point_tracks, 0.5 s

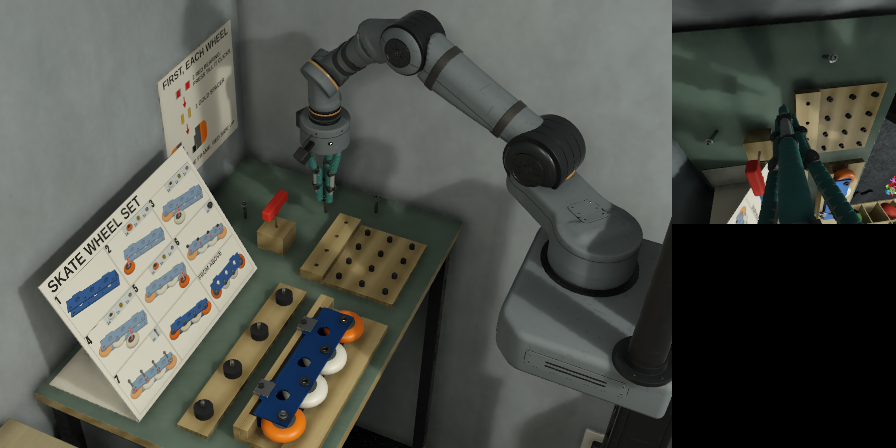R -23 -62 1932, -1 75 67, 98 -14 17, 8. Base. Camera 1304, 1 -75 -66
0: (324.0, 147.3, 1.853)
1: (317.5, 194.1, 1.930)
2: (330.6, 192.3, 1.935)
base: (0.000, 0.000, 0.000)

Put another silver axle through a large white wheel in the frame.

0: (320.0, 174.9, 1.766)
1: (316.2, 224.1, 1.840)
2: (324.5, 220.4, 1.849)
